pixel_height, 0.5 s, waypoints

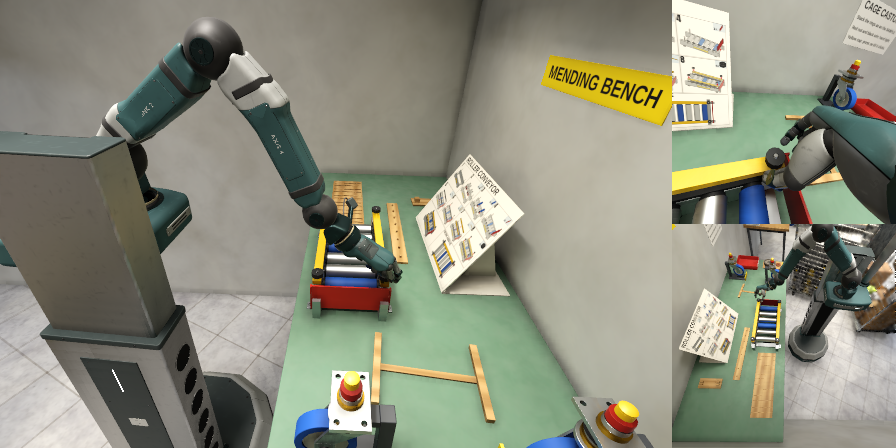R 131 530 645, 29 89 35, 77 -1 -63, 29, tips 15 16 125, 16 77 125, 7 44 74. Base. Camera 654, 1 52 86, 100 -2 0

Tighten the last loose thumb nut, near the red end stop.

R370252190500502500518t500488500i500512500m500500500 B500500500
